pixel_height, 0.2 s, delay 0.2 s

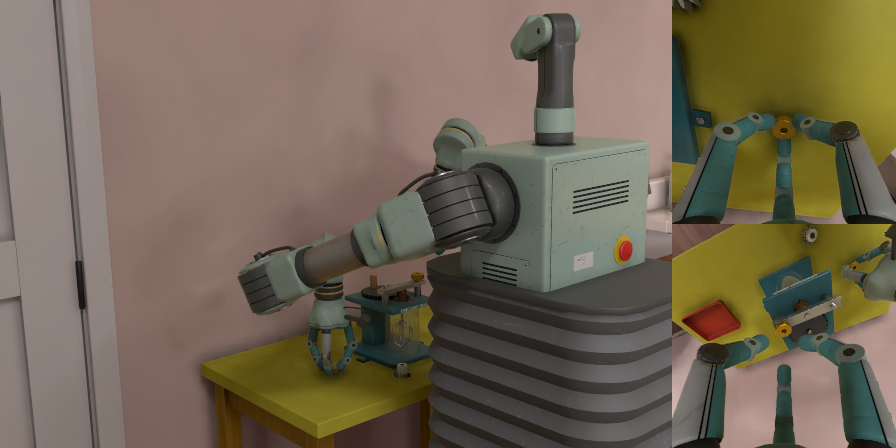R 183 414 1800, -24 95 19, -94 -28 20, 39, tips 0 -28 146, 23 14 146, -23 14 146. L -28 642 1692, 0 100 0, -16 0 -99, 22, tips 0 19 146, 16 -10 147, -17 -9 146. Base. Camera 661, -1 20 98, 100 3 0

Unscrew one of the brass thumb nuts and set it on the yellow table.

R422248235490507491501t500500500i501501500m499501500 L330365018500500500498t500501500i501500500m499500500 B500500500
